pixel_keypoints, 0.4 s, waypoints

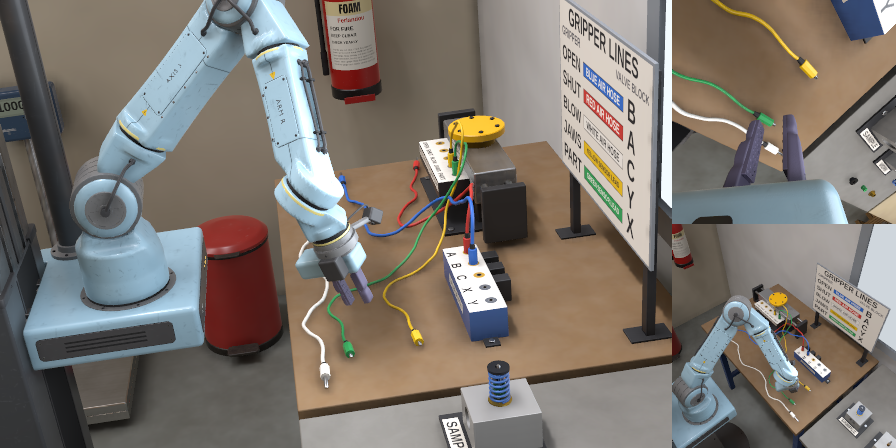R 41 109 1566, 42 81 41, 82 -14 -56, 23. Camera 870, -11 -90 -43

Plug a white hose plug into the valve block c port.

R487530495492640485518634493
